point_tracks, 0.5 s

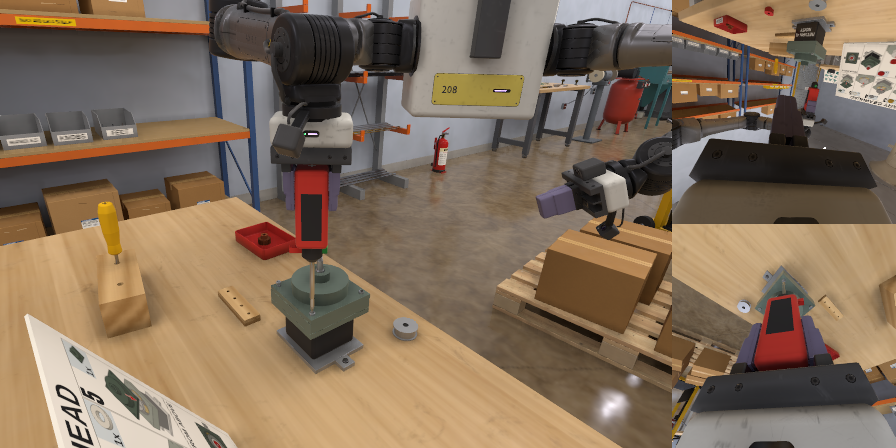R -31 -35 512, -2 91 41, -100 -2 -2, 42. L 357 -32 674, -92 35 20, -5 40 -91, 0. Base. Camera 467, 2 -91 -41
0: (311.0, 99.3, 0.463)
1: (335.1, 196.5, 0.513)
2: (287.1, 195.7, 0.512)
10: (620.7, 178.1, 0.650)
11: (548.3, 206.4, 0.665)
12: (543.1, 202.2, 0.683)
base: (0.000, 0.000, 0.000)

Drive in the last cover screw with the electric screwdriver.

0: (300.8, 75.1, 0.466)
1: (321.8, 173.7, 0.517)
2: (281.8, 173.3, 0.514)
10: (620.5, 178.5, 0.650)
11: (548.1, 206.8, 0.664)
12: (542.9, 202.5, 0.683)
